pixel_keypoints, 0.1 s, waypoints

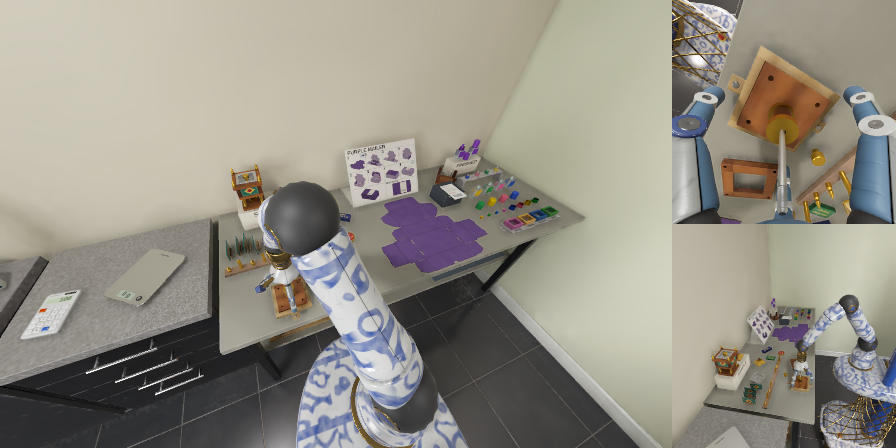R -163 220 770, -2 71 70, -36 -66 66, 142, tips 0 -79 147, 69 40 147, -68 39 147. Base. Camera 759, 0 -71 -70

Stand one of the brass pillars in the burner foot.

R442537407452598428444550407t500516500i481489500m519489500
